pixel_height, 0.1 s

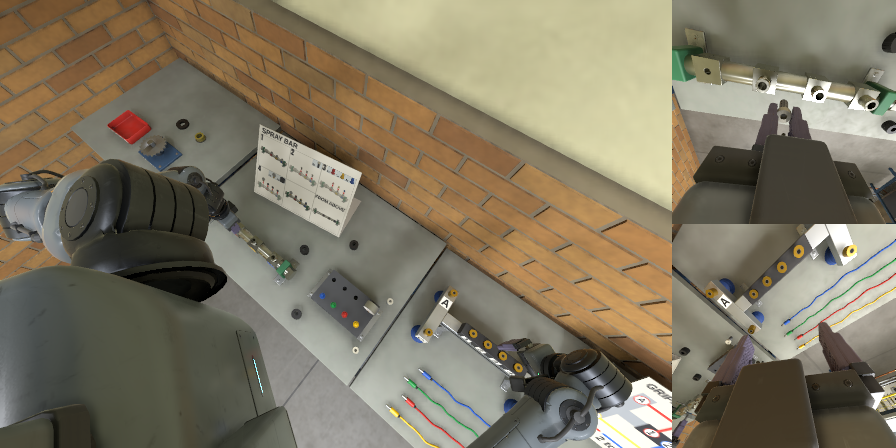R 429 735 -45, 0 100 0, 38 0 -92, 94. L -358 891 382, 0 100 -1, 77 -1 -64, 20. Base. Camera 1046, 0 91 40, 100 0 0

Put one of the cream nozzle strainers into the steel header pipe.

R518367311 L229219154500500500490
